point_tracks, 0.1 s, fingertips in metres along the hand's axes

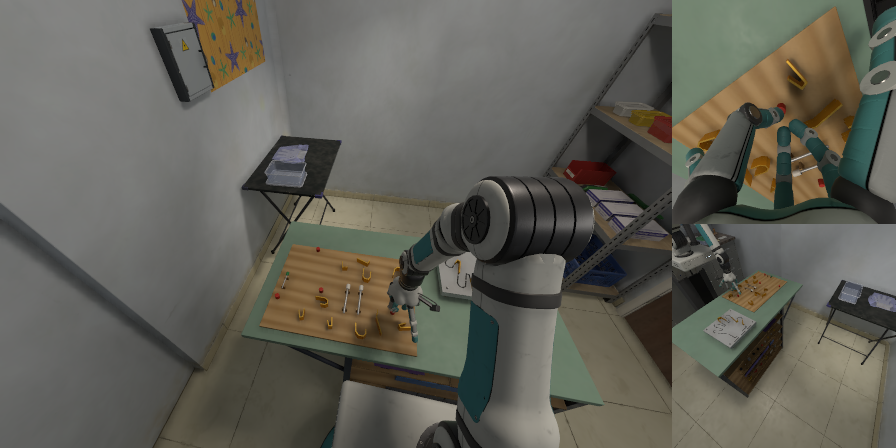R 223 287 852, 1 72 70, -99 -8 10, 12, tips 0 -14 147, 112 -36 129, 9 12 147, -8 12 146, -113 -37 129. Base. Head 11 44. Camera 1713, 0 -72 -70
0: (405.4, 287.1, 0.769)
1: (403.7, 306.0, 0.851)
2: (394.2, 305.0, 0.854)
3 thumb: (0.000, -0.014, 0.147)
4 index: (0.112, -0.036, 0.129)
5 middle: (0.009, 0.012, 0.147)
6 ring: (-0.008, 0.012, 0.146)
7 little: (-0.113, -0.037, 0.129)
base: (0.000, 0.000, 0.000)
head: (0.198, 0.771)

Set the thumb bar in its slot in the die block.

0: (386.9, 292.7, 0.754)
1: (386.8, 311.4, 0.837)
2: (377.1, 310.5, 0.839)
